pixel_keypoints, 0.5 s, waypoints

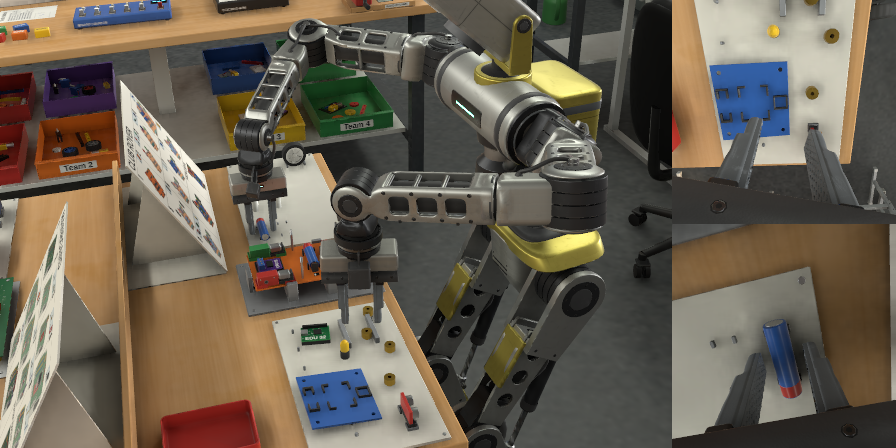R -154 4 1782, 5 85 52, -97 16 -18, 34. L 38 136 1296, 5 85 53, 100 -3 -4, 38. Base. Camera 948, -5 -85 -53

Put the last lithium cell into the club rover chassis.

R419421497430495495421498499 L522533500543631500505632500 B499500500
